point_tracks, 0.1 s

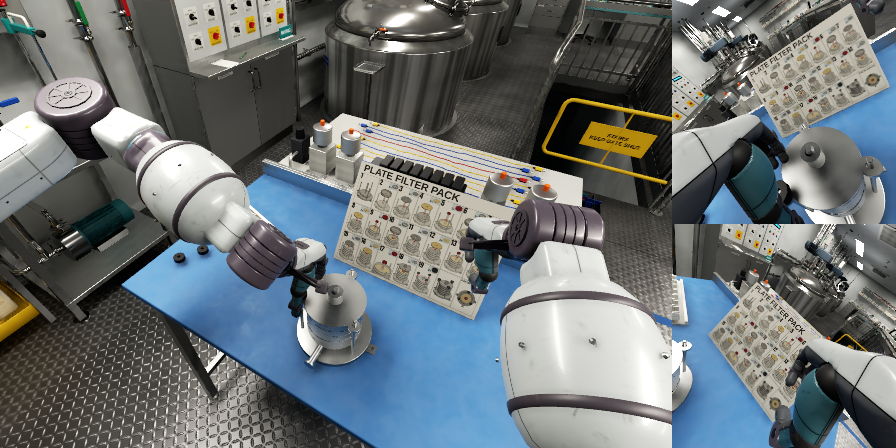R 272 95 672, -2 73 68, 14 -67 73, 20, tips 24 30 133, 25 86 135, 9 54 92. L -60 139 747, -2 73 69, -34 64 -69, 76, tips 19 5 152, 30 -91 154, 5 -91 155. Base. Camera 773, 2 -73 -68
0: (490.9, 226.9, 0.590)
1: (472.6, 278.5, 0.657)
2: (469.6, 262.8, 0.687)
3: (0.024, 0.030, 0.133)
4: (0.025, 0.086, 0.135)
5: (0.009, 0.054, 0.092)
10: (306.4, 249.4, 0.665)
11: (299.3, 303.1, 0.714)
12: (316.3, 270.0, 0.780)
13: (0.019, 0.005, 0.152)
14: (0.030, -0.091, 0.154)
15: (0.005, -0.091, 0.155)
base: (0.000, 0.000, 0.000)

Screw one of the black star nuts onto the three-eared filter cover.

0: (489.6, 226.2, 0.593)
1: (471.6, 277.8, 0.659)
2: (468.6, 262.1, 0.689)
4: (0.025, 0.086, 0.136)
10: (296.4, 251.9, 0.660)
11: (292.2, 301.7, 0.716)
12: (306.2, 275.6, 0.767)
13: (0.020, -0.019, 0.154)
14: (0.030, -0.090, 0.154)
base: (0.000, 0.000, 0.001)
